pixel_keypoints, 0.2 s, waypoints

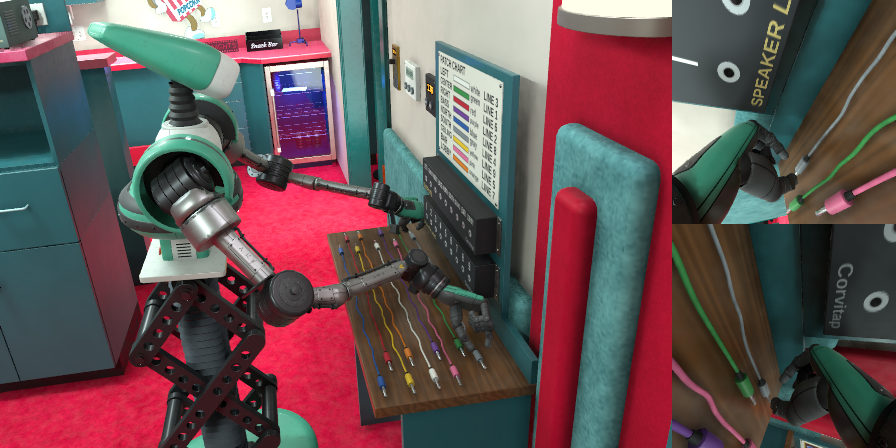R 311 260 1303, 19 91 -36, 98 -15 14, 12, tips 15 28 125, 15 66 126, 7 43 74, -10 40 66, -21 39 59. L 238 13 1857, 5 52 85, -98 20 -6, 12, tips 15 -28 125, 15 -65 126, 6 -43 74, -10 -40 66, -22 -39 59. Base. Camera 1638, -8 -91 -41

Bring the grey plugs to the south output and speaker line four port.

R627600501634680501647677501t501499500i500500500m500500499r500500500l500500500 L578477499572506501579504501t500500499i499500499m500500500r500500500l500500500 B500500500
